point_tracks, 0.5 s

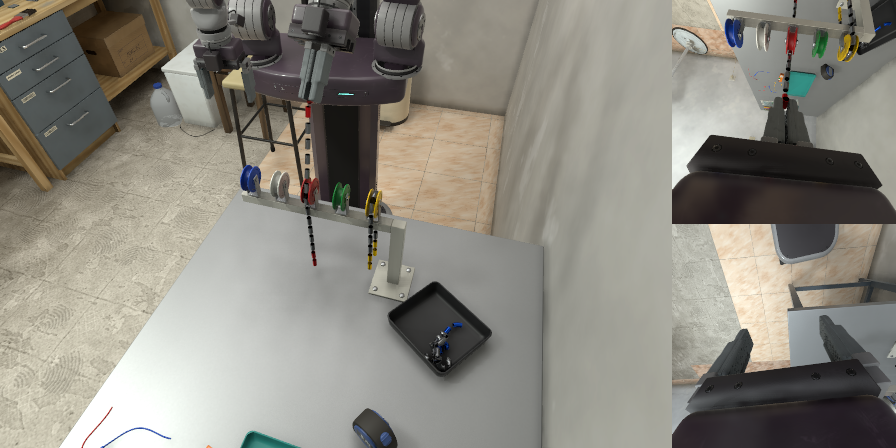R -247 -304 977, 4 67 74, 98 13 -17, 94. L -40 -207 664, -22 96 18, 91 27 -31, 7. Camera 742, -4 -67 -74
0: (216.0, 41.4, 0.888)
1: (206.5, 90.6, 0.987)
2: (252.2, 94.2, 0.967)
10: (326.5, 12.5, 0.641)
11: (317.8, 93.7, 0.659)
12: (302.4, 90.7, 0.668)

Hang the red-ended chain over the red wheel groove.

0: (216.2, 41.3, 0.888)
1: (206.6, 90.5, 0.987)
2: (252.2, 94.2, 0.967)
10: (338.0, 43.4, 0.728)
11: (332.5, 114.6, 0.767)
12: (322.4, 112.5, 0.773)
